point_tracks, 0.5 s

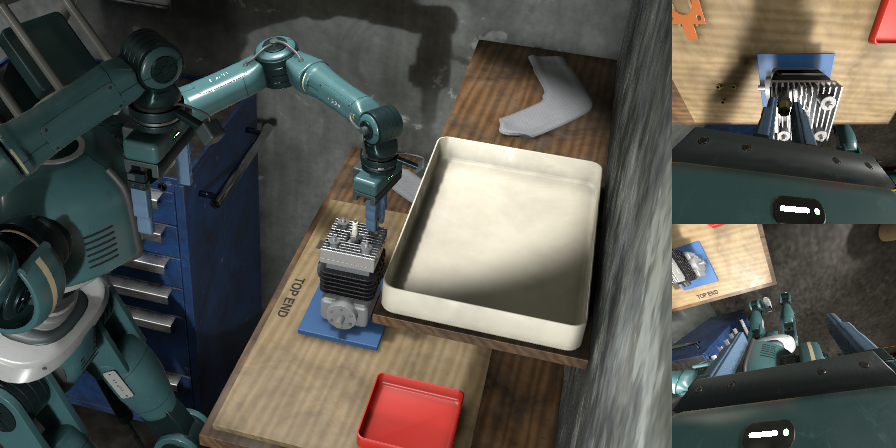R -230 -33 1229, -3 80 60, -29 57 -77, 110. L 74 -7 1720, -3 81 59, -49 51 -71, 20. Base. Camera 1240, 3 -80 -60
0: (157.2, 121.2, 1.157)
1: (184.9, 173.2, 1.279)
2: (143.4, 225.5, 1.179)
10: (377.6, 166.1, 1.649)
11: (369.3, 224.9, 1.706)
12: (379.0, 214.2, 1.734)
base: (0.000, 0.000, 0.000)

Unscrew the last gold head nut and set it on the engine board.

0: (157.6, 121.2, 1.157)
1: (185.2, 173.1, 1.279)
2: (143.7, 225.5, 1.179)
10: (377.4, 166.0, 1.649)
11: (375.4, 222.5, 1.712)
12: (373.1, 216.4, 1.728)
